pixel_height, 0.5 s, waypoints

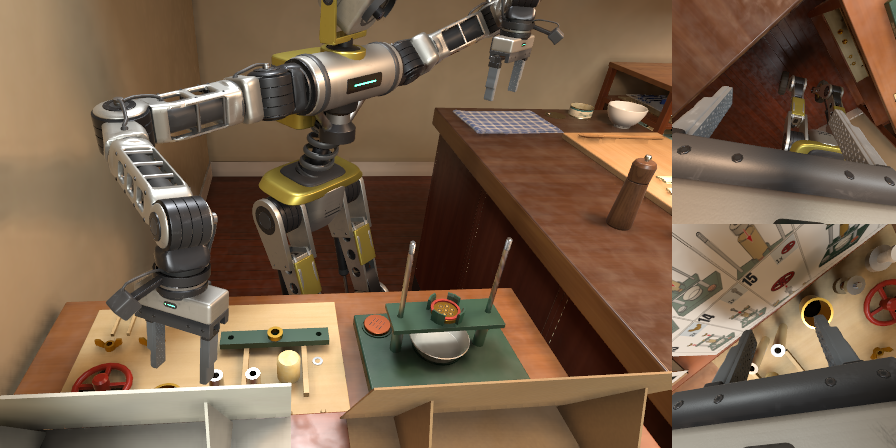R -185 508 425, -7 98 -21, -95 0 32, 66. L 405 292 1079, 0 100 0, -69 0 -72, 110. Base. Camera 703, 3 54 84, 100 -5 0

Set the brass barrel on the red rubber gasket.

R163392105496481502500 L501089411 B500500500
